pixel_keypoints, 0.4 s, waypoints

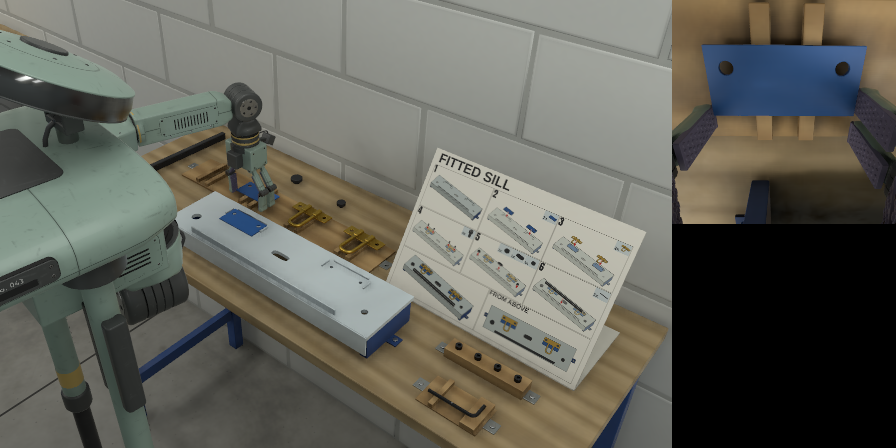R -205 -66 1719, -1 81 58, 76 38 -52, 99. Base. Camera 976, 1 -81 -59

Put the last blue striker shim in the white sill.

R410357466399411469433437471 B500500500
